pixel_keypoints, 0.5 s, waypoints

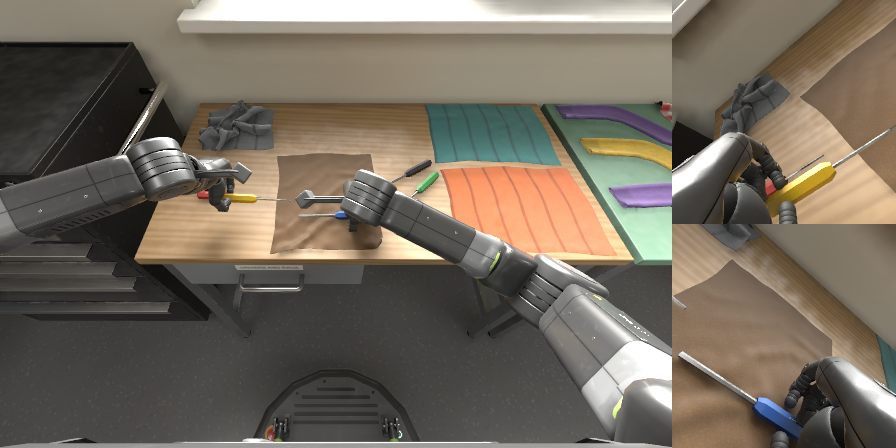R 36 -16 681, 0 56 83, 0 -83 56, 14, tips 17 27 107, 18 67 108, 6 44 74, -10 40 66, -22 39 59. L -229 -53 639, 0 56 83, 0 83 -56, 6, tips 18 -32 107, 19 -60 108, 7 -45 63, -10 -43 56, -22 -42 51. Base. Head 0 52. Camera 1338, 0 -56 -83

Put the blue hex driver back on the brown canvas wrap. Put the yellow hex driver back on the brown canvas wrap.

R518424471515491472514469479t501500500i500500500m500500500r500500500l500500500 L373401501393468504394457498t501492496i502509495m500500500r500500500l500500500 E499500
